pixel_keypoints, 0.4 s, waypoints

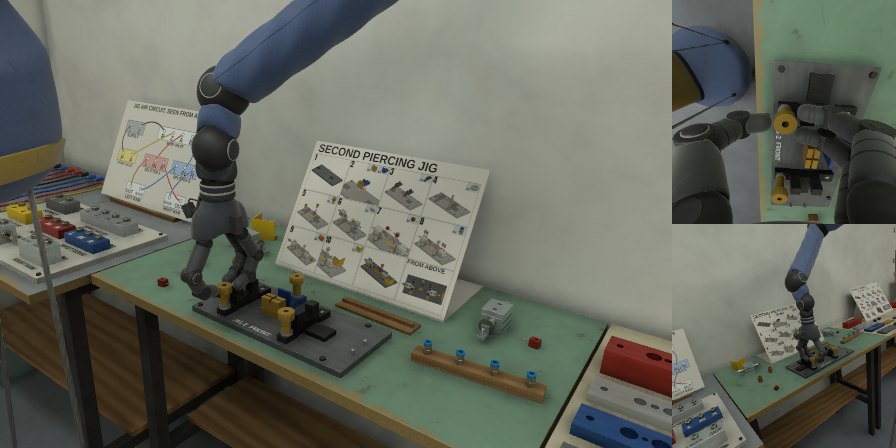R -206 121 1016, -2 94 33, 59 -26 76, 29, tips 0 -26 159, 15 25 160, -15 25 160. Base. Camera 521, 2 -94 -34

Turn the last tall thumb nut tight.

R384506501378603503396591499t500504500i500496500m500496500 B500500499
